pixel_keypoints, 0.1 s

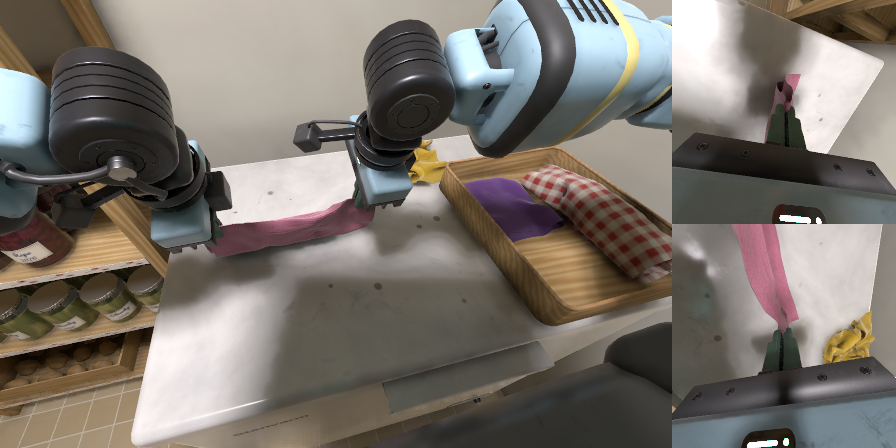R 39 -40 427, -10 39 92, -23 -90 36, 2. L -174 7 387, -9 39 92, -24 -90 36, 2. Base. Camera 390, 0 -67 -74

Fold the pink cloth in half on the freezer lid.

R547414491528486498525470493 L342471490379517493380534497 B500500500
